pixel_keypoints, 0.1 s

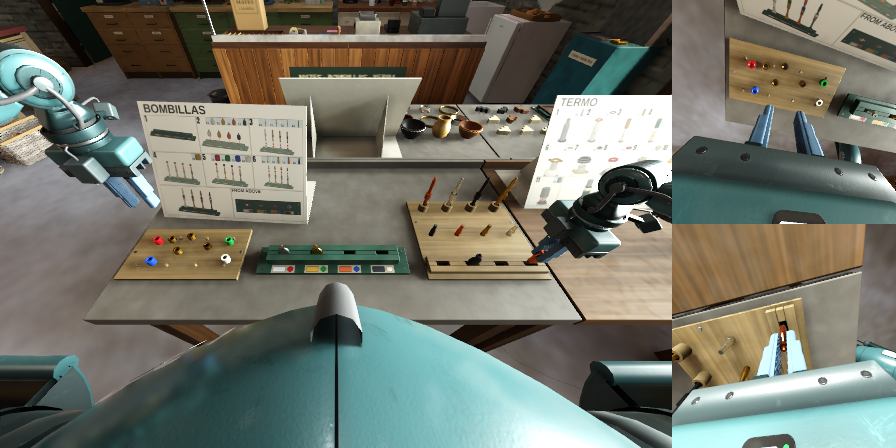R 468 69 509, 0 64 77, 0 77 -64, 10. L -377 -46 434, -1 64 77, 100 0 0, 30. Base. Head 0 50. Camera 492, 0 -64 -77

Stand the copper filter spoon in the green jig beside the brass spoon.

R755475443704526449710539456 L255378500319463500293463500 B500500500
